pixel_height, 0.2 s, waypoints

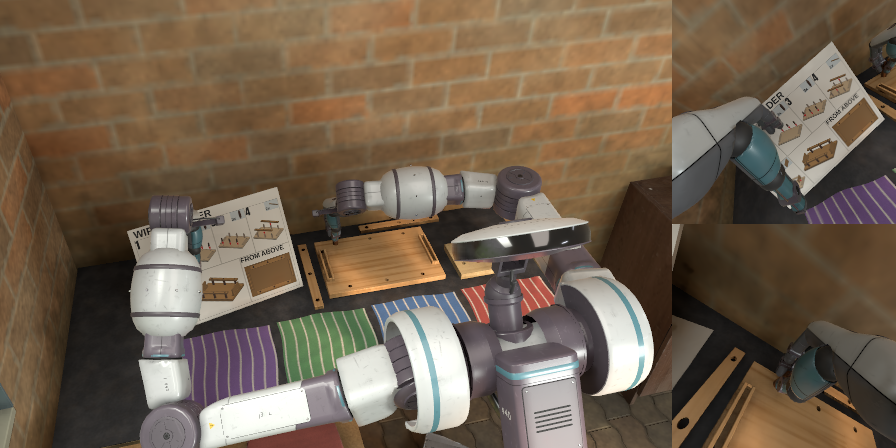R -16 1196 1411, 0 100 1, -23 -1 97, 3, tips 22 47 153, 31 68 153, 6 72 155. L -363 1013 1121, 0 100 0, 22 0 -97, 119, tips 21 14 152, 30 -130 154, 6 -130 154. Base. Camera 1261, -1 63 77, 100 1 0

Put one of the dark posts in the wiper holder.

R334237048499501500497t503529488i499485494m500487495 L194253247500500500500 B500500500
